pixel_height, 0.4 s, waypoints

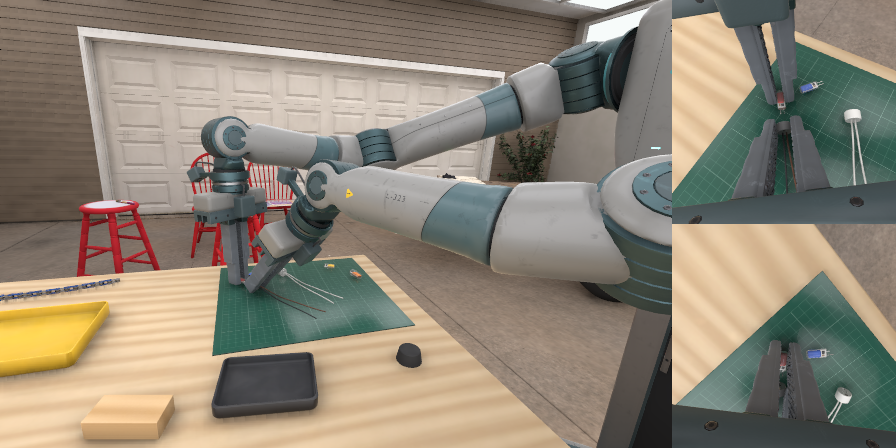R -181 268 589, 5 100 -3, 56 0 83, 8. L -137 264 559, -54 76 37, 56 0 83, 16. Camera 282, 1 26 97, 100 -3 0

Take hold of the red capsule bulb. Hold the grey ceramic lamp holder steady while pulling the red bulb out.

R237275014501499500492 L257281017500499501514
